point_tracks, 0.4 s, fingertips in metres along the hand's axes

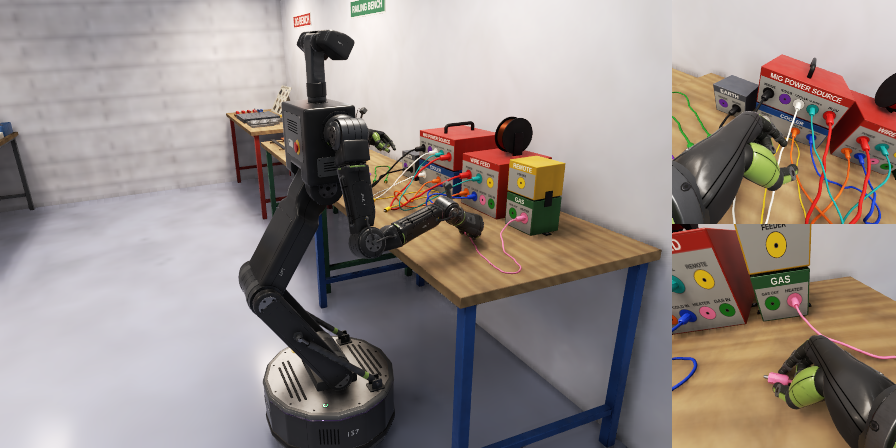R 459 26 1712, 5 46 89, 100 -2 -4, 4, tips 15 33 124, 16 59 125, 6 44 65, -10 41 57, -22 41 53. L 237 -326 2126, 65 72 -24, -61 30 -74, 18, tips 15 -23 124, 15 -70 125, 6 -43 74, -10 -40 66, -22 -39 60. Base. Camera 1457, -5 -94 -34
0: (473.0, 214.0, 1.606)
1: (462.5, 230.4, 1.713)
2: (469.4, 230.3, 1.712)
3 thumb: (0.015, 0.033, 0.124)
4 index: (0.016, 0.059, 0.125)
5 middle: (0.006, 0.044, 0.065)
6 ring: (-0.010, 0.041, 0.057)
7 little: (-0.022, 0.041, 0.053)
10: (371.1, 129.4, 2.156)
11: (387.3, 148.8, 2.112)
12: (391.9, 147.2, 2.141)
13 thumb: (0.015, -0.023, 0.124)
14 index: (0.015, -0.070, 0.125)
15 middle: (0.006, -0.043, 0.074)
16 ring: (-0.010, -0.040, 0.066)
17 little: (-0.022, -0.039, 0.060)
base: (0.000, 0.000, 0.000)

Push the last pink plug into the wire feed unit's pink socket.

0: (482.2, 188.9, 1.578)
1: (472.2, 207.1, 1.685)
2: (478.1, 207.2, 1.684)
3 thumb: (0.017, 0.049, 0.119)
4 index: (0.018, 0.044, 0.119)
5 middle: (0.006, 0.045, 0.063)
6 ring: (-0.010, 0.042, 0.057)
7 little: (-0.022, 0.042, 0.051)
10: (371.1, 129.4, 2.155)
11: (387.2, 148.8, 2.112)
12: (391.8, 147.1, 2.141)
14 index: (0.016, -0.070, 0.126)
17 little: (-0.021, -0.039, 0.060)
